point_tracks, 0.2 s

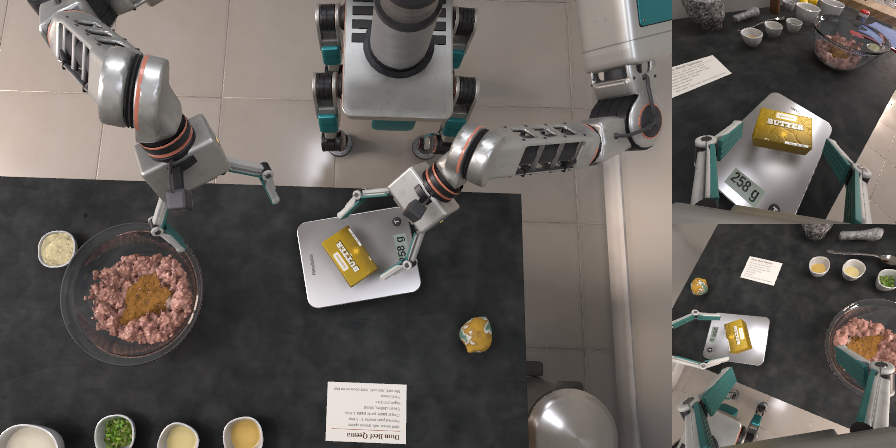R -164 -3 772, 22 55 81, -88 46 -7, 144. L 53 36 920, -61 54 58, -56 -81 16, 122. Camera 992, -1 -18 -98
0: (192.0, 171.5, 0.675)
1: (275.3, 196.4, 0.778)
2: (178.4, 246.2, 0.765)
10: (410.1, 206.0, 0.851)
11: (342.0, 211.5, 0.932)
12: (386.8, 275.2, 0.909)

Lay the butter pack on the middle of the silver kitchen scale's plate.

0: (192.0, 171.4, 0.674)
1: (275.3, 196.4, 0.777)
2: (178.3, 246.1, 0.765)
10: (428.9, 188.9, 0.804)
11: (352.5, 191.6, 0.887)
12: (407.0, 268.0, 0.861)
